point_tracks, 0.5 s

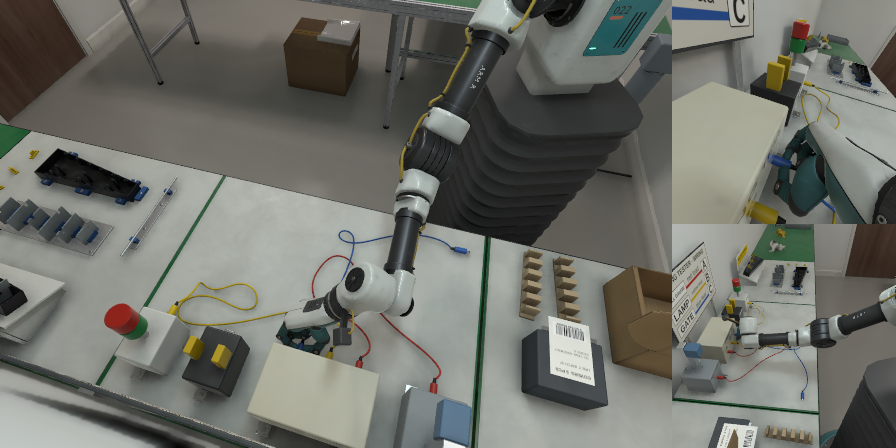R -71 256 730, -12 85 52, -96 -23 16, 0, tips 17 36 105, 18 58 108, 6 45 63, -11 43 56, -22 42 51. Base. Camera 1587, 0 -56 -83
0: (304.1, 306.7, 0.667)
1: (304.3, 351.3, 0.728)
2: (294.7, 348.4, 0.731)
3: (0.017, 0.036, 0.105)
4: (0.018, 0.058, 0.108)
5: (0.006, 0.045, 0.063)
6: (-0.011, 0.043, 0.056)
7: (-0.022, 0.042, 0.051)
base: (0.000, 0.000, 0.000)

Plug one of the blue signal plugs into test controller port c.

0: (304.0, 305.1, 0.668)
1: (304.3, 350.1, 0.728)
2: (294.8, 347.3, 0.732)
3: (0.021, 0.057, 0.091)
4: (0.023, 0.034, 0.091)
5: (0.007, 0.045, 0.063)
7: (-0.021, 0.042, 0.052)
base: (0.000, 0.000, 0.001)
